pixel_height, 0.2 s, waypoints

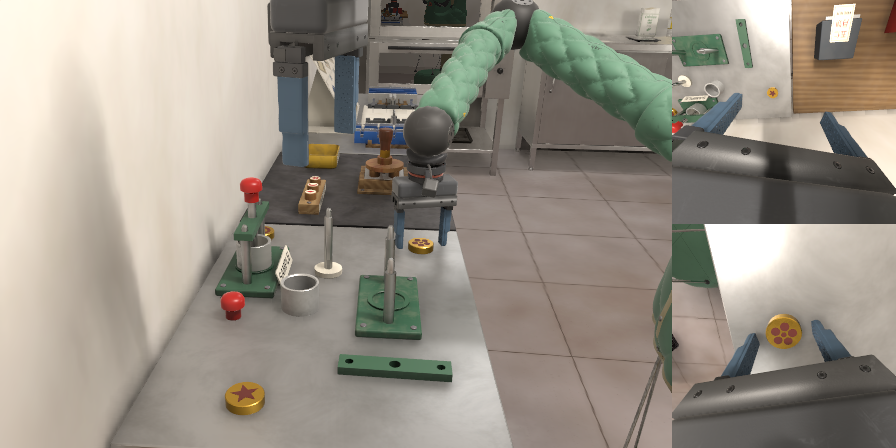R 165 472 1070, 0 100 0, -98 0 -19, 74. L -11 140 554, 0 100 0, -35 0 -94, 110. Camera 491, 0 38 92, 100 -1 0

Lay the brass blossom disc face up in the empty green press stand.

R420239020500500500433 L322134351500500500500
